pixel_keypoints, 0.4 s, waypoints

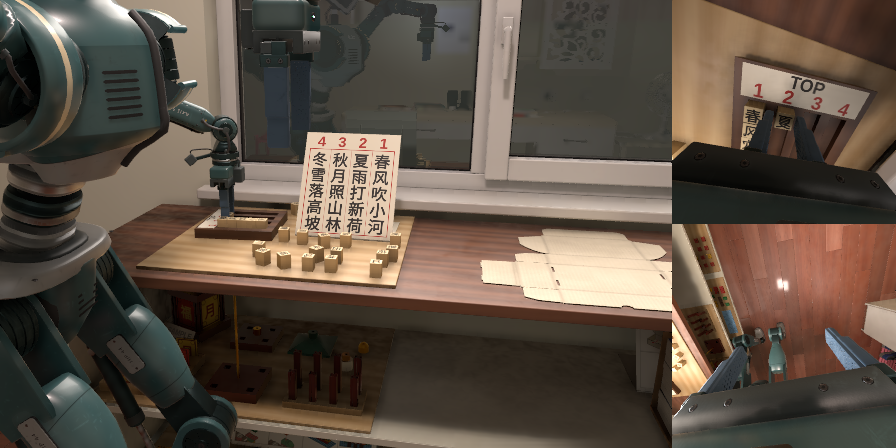R -46 -100 641, 0 96 29, -12 28 -95, 110. L -273 -33 1577, 0 96 28, 13 -28 95, 30. Base. Camera 478, 0 -96 -28

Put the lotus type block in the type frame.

R452168500 L395396473403464475391472473 B500500500
